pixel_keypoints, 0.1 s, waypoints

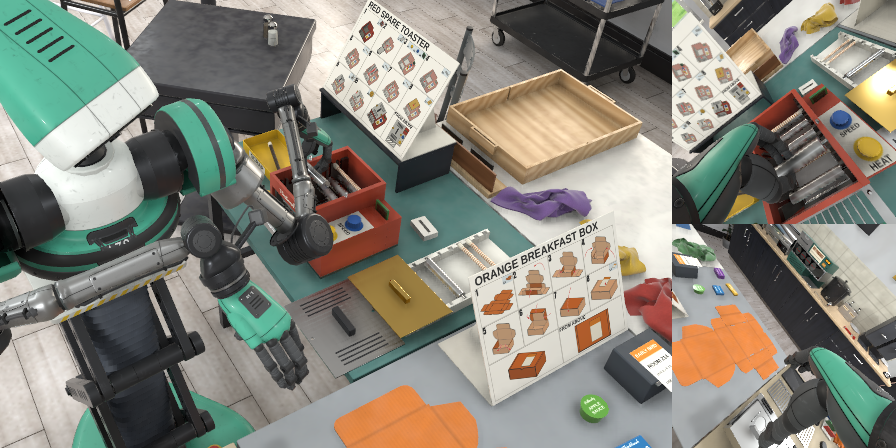R -100 194 1093, -4 73 68, 82 41 -39, 96, tips 15 -12 123, 21 106 124, 4 106 125, -13 107 122, -28 104 102. L -60 -133 1768, -19 81 56, -82 18 -54, 18, tips 15 -31 124, 23 -64 125, 6 -64 125, -10 -43 56, -22 -42 50. Base. Camera 1320, 4 -73 -68

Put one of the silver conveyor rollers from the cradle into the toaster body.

R432611500404661500464716500 L482363513470430511479429507t503474490i498514495m500513495r500500500l501501500 B500499500
